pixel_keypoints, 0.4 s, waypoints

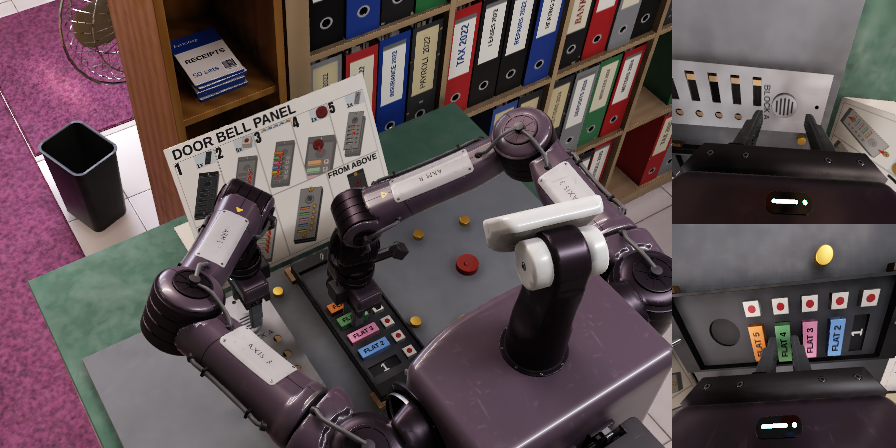R 31 166 1672, 0 64 77, 50 67 -55, 19. L -159 148 1633, 0 64 77, -51 -66 55, 60. Base. Camera 1441, 0 -64 -77

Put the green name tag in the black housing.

R518576502515628499519639505 L405561500400599500420646500 B500500500
